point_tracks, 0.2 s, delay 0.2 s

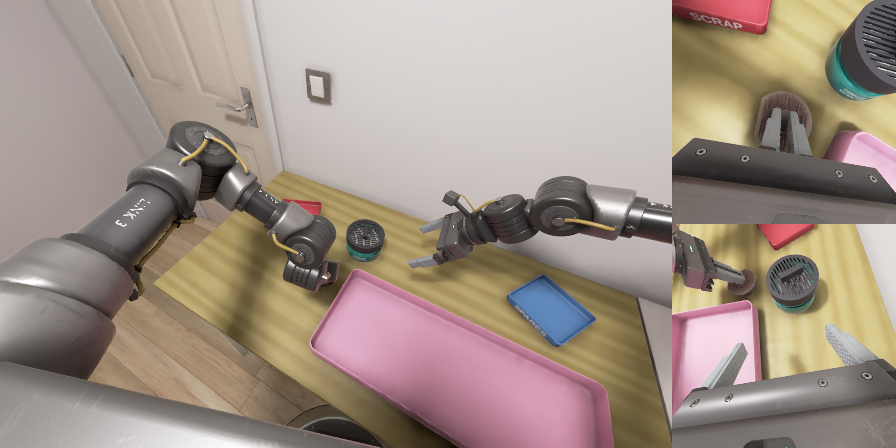R 212 54 645, -58 30 75, 44 -67 60, 110. L -41 123 729, 10 14 99, 98 13 -12, 10. Base. Camera 656, 0 -67 -74
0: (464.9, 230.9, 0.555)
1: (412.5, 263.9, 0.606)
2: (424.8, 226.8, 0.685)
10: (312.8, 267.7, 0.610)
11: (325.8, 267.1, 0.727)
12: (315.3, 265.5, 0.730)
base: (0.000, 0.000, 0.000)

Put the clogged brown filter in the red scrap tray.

10: (310.0, 254.7, 0.587)
11: (323.2, 256.1, 0.703)
12: (313.7, 254.7, 0.706)
